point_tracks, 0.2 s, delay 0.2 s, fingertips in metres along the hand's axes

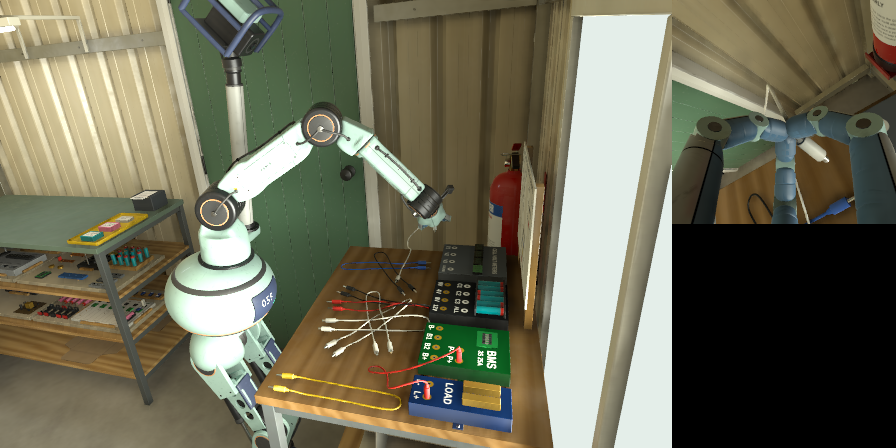R 317 -21 1466, 29 16 94, 25 94 -24, 0, tips 0 -4 134, 10 4 133, -5 4 134. Base. Camera 711, -9 -92 -39
0: (428.2, 209.6, 1.353)
1: (430.8, 213.8, 1.469)
2: (432.6, 219.5, 1.464)
3 thumb: (0.000, -0.004, 0.134)
4 index: (0.010, 0.004, 0.133)
5 middle: (-0.005, 0.004, 0.134)
base: (0.000, 0.000, 0.000)

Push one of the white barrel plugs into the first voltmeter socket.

0: (445.1, 218.9, 1.363)
1: (448.2, 221.5, 1.476)
2: (450.4, 227.1, 1.471)
3 thumb: (0.000, 0.006, 0.125)
4 index: (-0.004, -0.002, 0.122)
5 middle: (0.010, -0.005, 0.121)
